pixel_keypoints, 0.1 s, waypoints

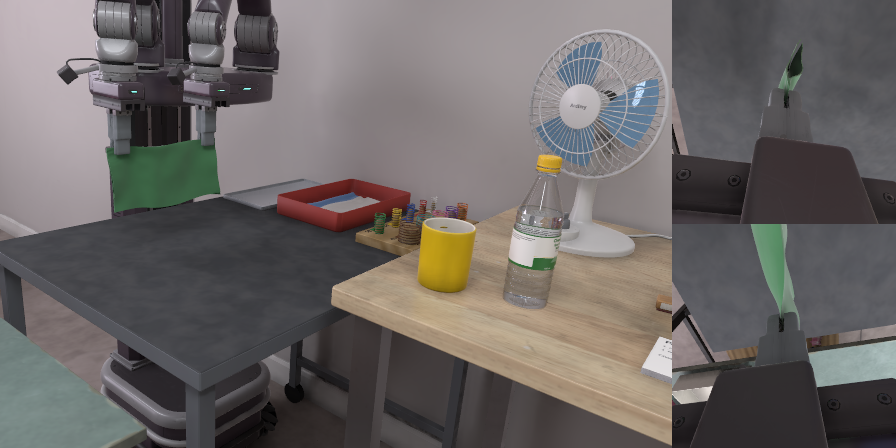R -406 -144 1078, -8 95 30, 77 25 -59, 2. L -278 -181 1224, -8 95 29, 77 25 -60, 2. Base. Camera 421, 7 -95 -30

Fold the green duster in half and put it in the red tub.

R278289497278385495282387498 L365287496368374498364372495 B500500500
